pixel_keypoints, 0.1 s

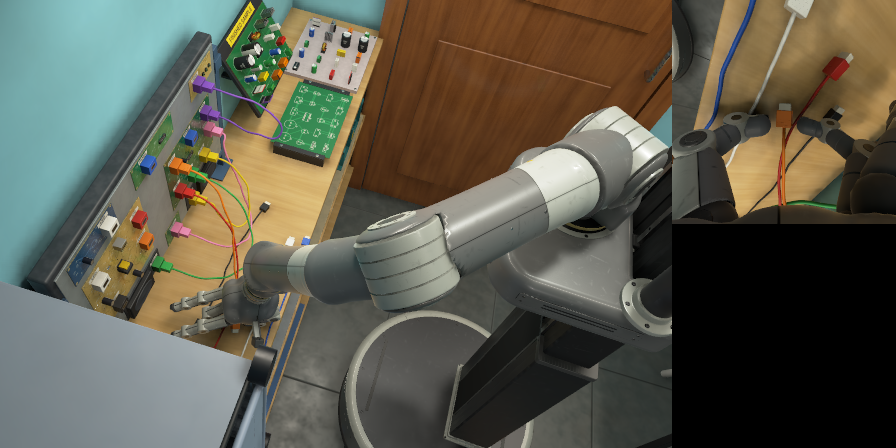R -219 213 1201, -38 49 78, -91 -6 -41, 30, tips 0 -28 157, 30 124 157, 0 25 160, -30 125 157. Base. Camera 1946, 11 -55 -83

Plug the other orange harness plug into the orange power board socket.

R413614503411646503386646501t500500501i500500500m500500500r500500501 B500500500
